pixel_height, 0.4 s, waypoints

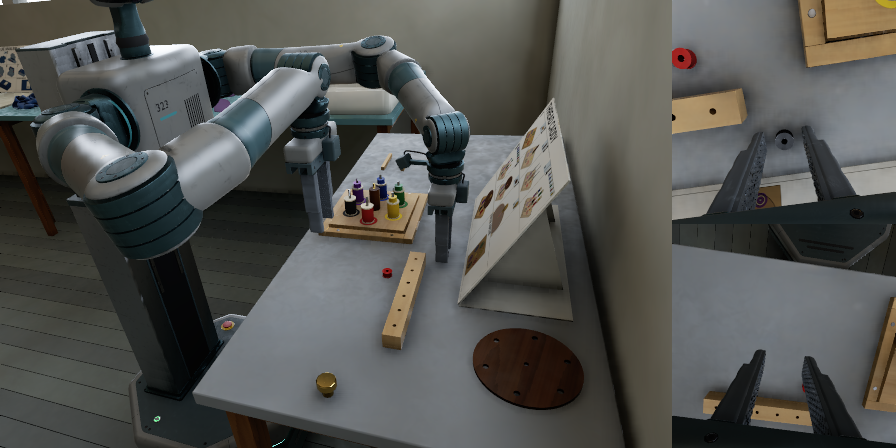R -68 421 753, 0 100 0, 33 0 94, 42. L 174 566 830, 0 100 0, 33 0 95, 42. Base. Camera 583, -5 50 86, 100 10 0

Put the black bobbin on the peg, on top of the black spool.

R321217162 L442250015500500500474 B500500500
